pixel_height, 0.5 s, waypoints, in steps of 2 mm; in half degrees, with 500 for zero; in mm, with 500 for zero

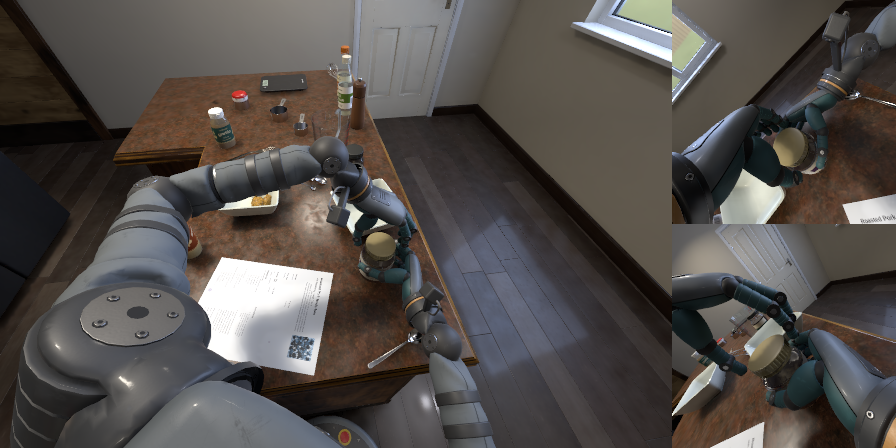R 85 501 333, -77 26 58, 60 -1 80, 60, tips 16 7 124, 21 81 125, 4 83 125, -12 86 121, -27 83 109. L 92 446 328, 0 100 -1, -100 0 4, 76, tips 15 -1 124, 21 -92 126, 4 -92 125, -12 -92 122, -28 -93 108. Camera 1471, 0 76 65, 100 0 0

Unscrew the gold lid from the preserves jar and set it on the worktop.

R373254485500500500485t497531495i499485498m500490498r500496500l500498500 L380241512500607500493t500493500i500503499m500505500r500505500l500505501
